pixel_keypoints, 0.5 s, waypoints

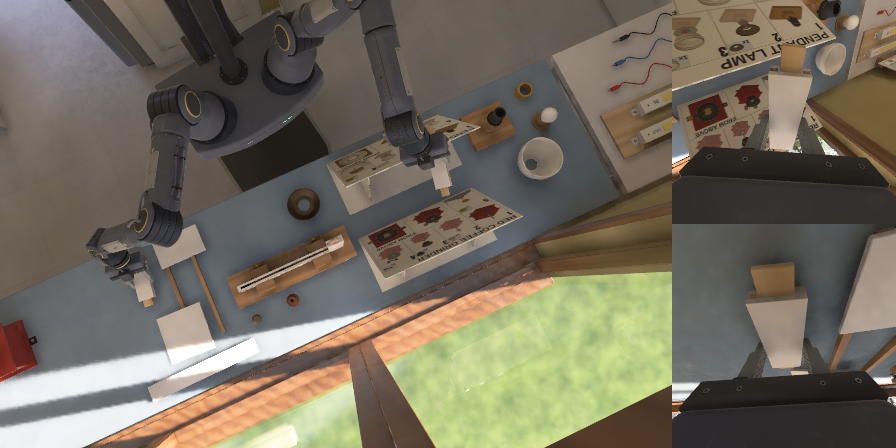R -630 186 1488, 16 59 79, 95 -31 4, 50. L 262 -158 1190, 51 22 83, 86 -20 -47, 39. Base. Camera 1520, 0 -14 -99

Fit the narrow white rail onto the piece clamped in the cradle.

R284560469296592474314588468 L540412511567443509551434509 B500500500
